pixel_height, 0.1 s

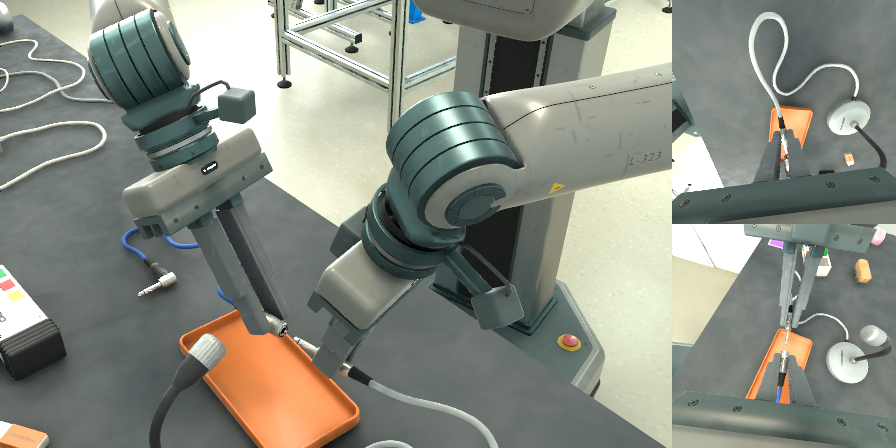R -68 508 537, 39 86 -31, -62 0 -78, 15. L -1 506 484, -29 93 23, -61 0 -79, 11. Camera 608, 0 60 80, 100 0 0

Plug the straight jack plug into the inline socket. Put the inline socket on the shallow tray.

R264313100500500500485 L327348102500500500489
